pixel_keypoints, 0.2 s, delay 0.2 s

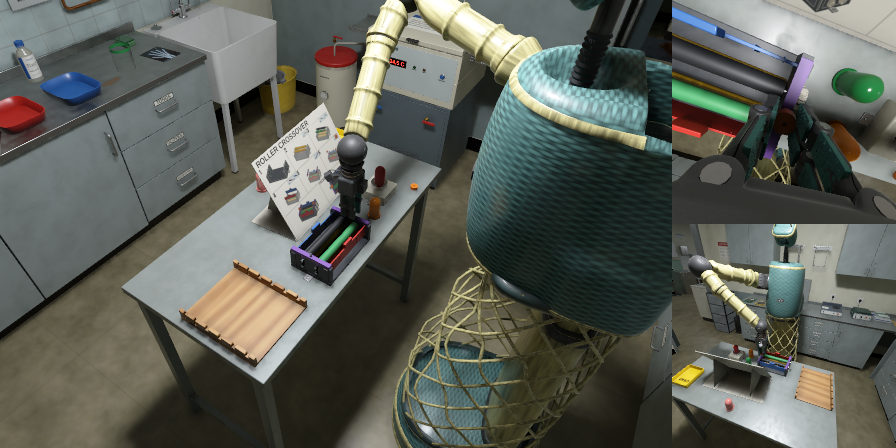R 47 -47 1486, 0 72 69, 49 -61 63, 23. Base. Camera 1105, 0 -72 -70

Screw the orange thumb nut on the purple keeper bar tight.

R514433500510478508517476492 B500500500
